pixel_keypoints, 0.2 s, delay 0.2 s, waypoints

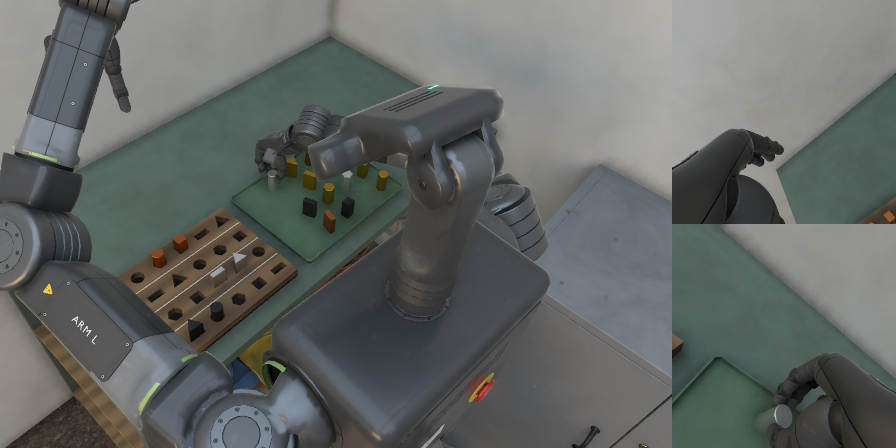R -147 -115 1337, -7 65 76, -74 -54 40, 16, tips 15 31 124, 23 61 125, 6 62 125, -10 40 62, -21 40 56. L -347 -207 863, -7 65 75, 69 58 -44, 96, tips 15 12 123, 21 -106 124, 4 -106 125, -13 -107 122, -28 -104 102. Base. Camera 992, 7 -65 -75

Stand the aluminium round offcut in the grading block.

R435349480440415483433408479t501516495i499491497m500490496r500500496l500500497 L247180500289320500249265500 B500500500
